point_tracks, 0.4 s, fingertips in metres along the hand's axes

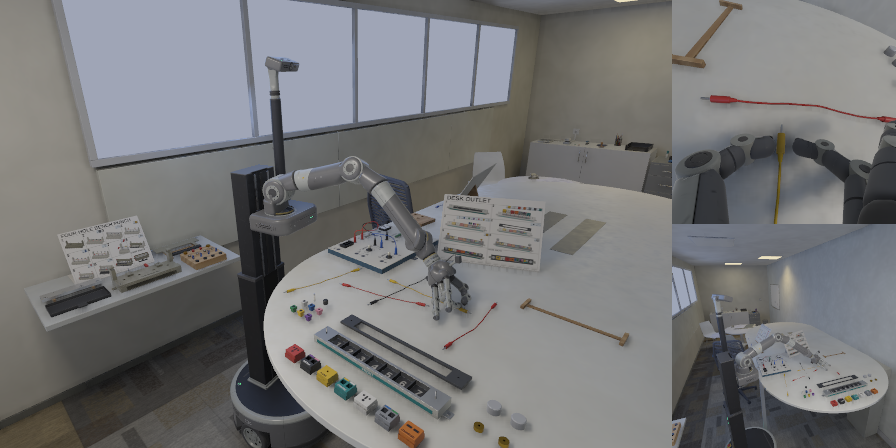R 445 286 1422, 49 81 -33, -70 14 -70, 20, tips 0 -23 158, 30 125 157, 0 20 160, -30 124 157. Base. Camera 798, -2 -94 -35
0: (441.9, 275.5, 1.462)
1: (464.5, 302.9, 1.436)
2: (458.9, 306.1, 1.408)
3 thumb: (0.000, -0.023, 0.158)
4 index: (0.030, 0.125, 0.157)
5 middle: (0.000, 0.020, 0.160)
6 ring: (-0.030, 0.124, 0.157)
base: (0.000, 0.000, 0.000)

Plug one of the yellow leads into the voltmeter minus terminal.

0: (441.9, 279.3, 1.466)
1: (463.9, 307.0, 1.437)
2: (459.4, 309.7, 1.414)
3 thumb: (0.000, -0.018, 0.158)
5 middle: (0.000, 0.016, 0.160)
6 ring: (-0.030, 0.125, 0.157)
base: (0.000, 0.000, 0.001)
